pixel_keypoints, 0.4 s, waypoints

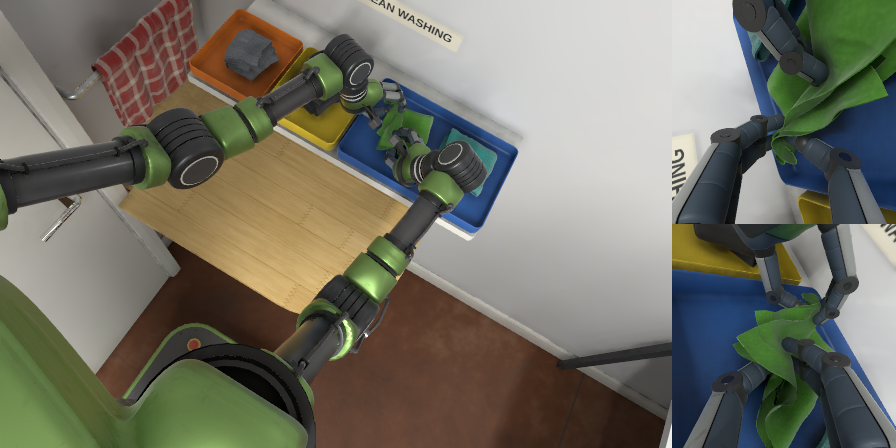R 139 -189 1071, -18 -58 80, 72 -63 -29, 0, tips 0 -7 146, 12 6 148, -12 6 148. L 137 -269 1085, 71 2 70, -64 43 64, 0, tips 0 6 142, 12 -7 145, -12 -7 145. Base. Camera 1284, 11 -36 -93

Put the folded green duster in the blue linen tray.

R578410501557379503565366500t500491500i500509499m500509499 L524307500554328502561320502t500491496i500507497m500508496 B500500500
